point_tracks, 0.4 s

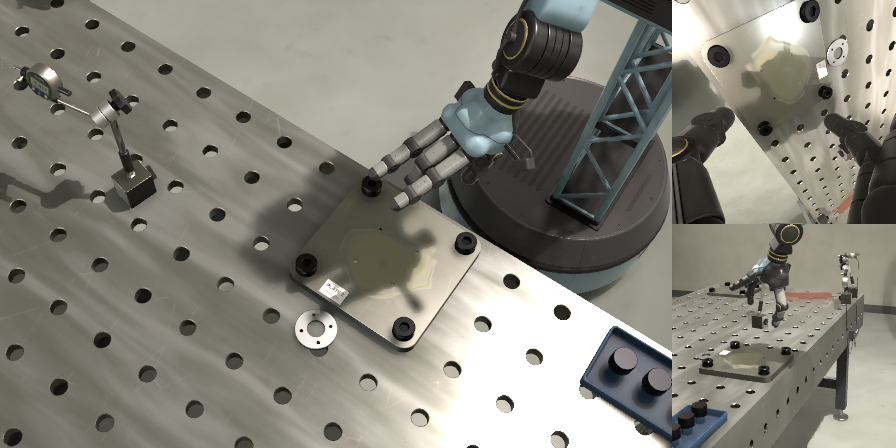R 166 -69 1297, -39 61 69, -78 18 -60, 101, tips 0 -68 176, 30 122 160, 0 56 178, -30 122 160. Camera 1298, 3 -50 -87
0: (479.8, 126.3, 1.214)
1: (467.4, 173.3, 1.333)
2: (412.9, 184.8, 1.261)
3: (0.000, -0.068, 0.176)
4: (0.030, 0.122, 0.160)
5: (0.000, 0.056, 0.178)
6: (-0.030, 0.122, 0.160)

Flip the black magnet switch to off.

0: (418.1, 110.6, 1.274)
1: (403.9, 172.0, 1.365)
2: (359.1, 165.9, 1.314)
3: (0.000, -0.054, 0.175)
4: (0.030, 0.124, 0.157)
5: (0.000, 0.038, 0.178)
6: (-0.030, 0.124, 0.157)
